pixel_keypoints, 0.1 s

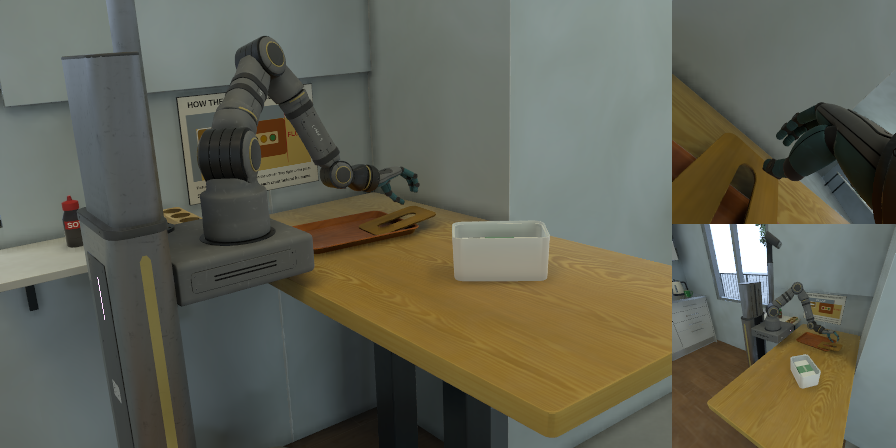R 178 -74 1680, 60 65 47, 66 -73 17, 30, tips 13 18 104, 17 60 105, 3 61 105. Base. Camera 414, -6 -96 -26

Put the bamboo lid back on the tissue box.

R544429508570481510580462508t500499500i501500500m500500500 B500500500
